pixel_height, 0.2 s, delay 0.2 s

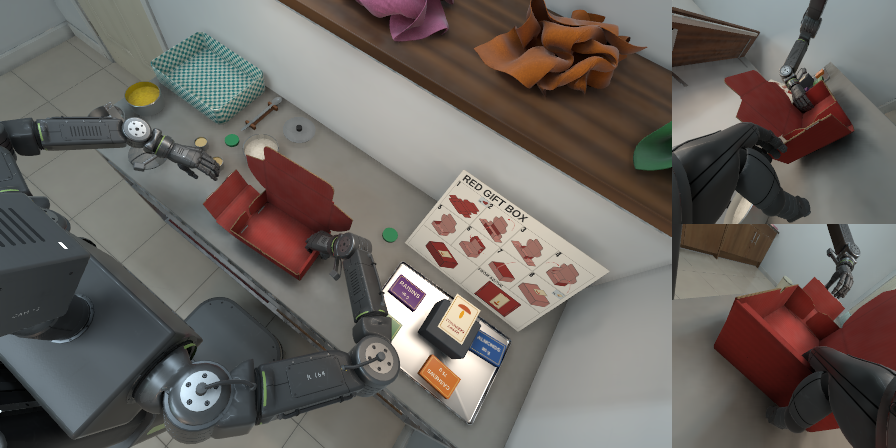R 24 952 323, -1 100 1, -85 -1 53, 26, tips 13 20 104, 18 59 105, 3 59 105, -10 59 103, -23 61 92. L -321 861 525, 35 93 -8, -91 36 20, 60, tips 13 -3 104, 18 -76 106, 3 -76 105, -11 -76 102, -23 -76 91. Base. Camera 967, 8 91 41, 100 -8 0

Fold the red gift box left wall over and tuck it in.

R317254007499500499499t500500500i500500500m500501500r500500500l500500500 L218186090493513478490t500490500i500504499m500505500r500504500l500502501 B500500500
